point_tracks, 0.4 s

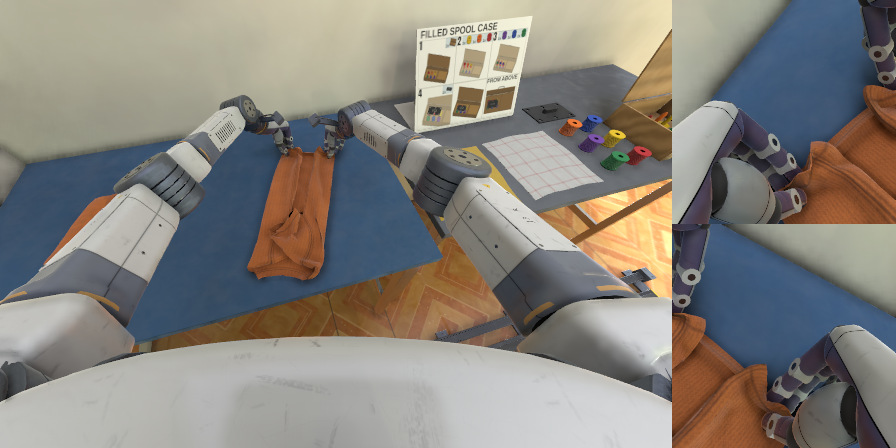R -26 -248 810, -20 56 80, -20 -83 53, 5, tips 16 33 125, 21 53 126, 4 53 126, -13 52 122, -28 54 109. L -166 -258 816, 19 59 78, -35 79 -51, 3, tips 15 -33 125, 22 -51 125, 4 -51 127, -12 -57 121, -28 -53 110. Base. Head 0 57. Camera 564, 0 -54 -84
0: (334.6, 119.3, 0.713)
1: (328.2, 153.6, 0.803)
2: (326.9, 148.8, 0.816)
3: (0.016, 0.033, 0.125)
4: (0.021, 0.053, 0.126)
5: (0.004, 0.053, 0.126)
6: (-0.013, 0.052, 0.122)
7: (-0.028, 0.054, 0.109)
10: (273.4, 116.2, 0.721)
11: (285.7, 150.9, 0.810)
12: (288.7, 146.8, 0.821)
13: (0.015, -0.033, 0.125)
14: (0.022, -0.051, 0.125)
15: (0.004, -0.051, 0.127)
16: (-0.012, -0.057, 0.121)
17: (-0.028, -0.053, 0.110)
base: (0.000, 0.000, 0.000)
head: (0.001, 0.998)

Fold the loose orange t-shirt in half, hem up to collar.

0: (334.7, 120.2, 0.715)
1: (328.4, 153.9, 0.806)
2: (327.3, 150.0, 0.816)
3: (0.016, 0.045, 0.122)
4: (0.021, 0.045, 0.124)
5: (0.004, 0.048, 0.125)
6: (-0.013, 0.047, 0.122)
7: (-0.028, 0.049, 0.109)
10: (273.4, 117.3, 0.724)
11: (285.8, 151.6, 0.813)
12: (288.5, 148.0, 0.823)
13: (0.019, -0.069, 0.109)
14: (0.019, -0.031, 0.117)
15: (0.004, -0.039, 0.121)
16: (-0.012, -0.047, 0.121)
17: (-0.028, -0.049, 0.109)
